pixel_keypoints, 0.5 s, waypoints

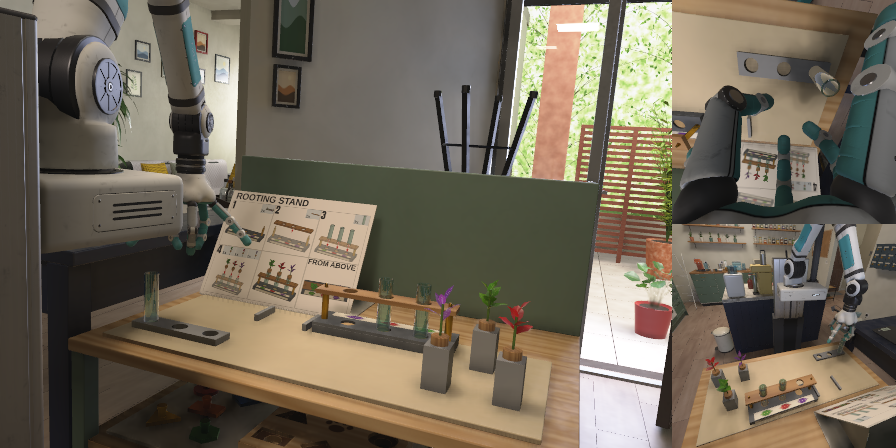R -303 43 1167, -6 99 14, -33 -15 93, 51, tips 0 -33 146, 113 -37 129, 20 27 147, -20 27 146, -113 -36 129. Base. Camera 1282, 6 -99 -15

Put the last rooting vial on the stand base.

R318462504317553507316543501t500500500i500500501m500500500r500500500l501500501 B500500500
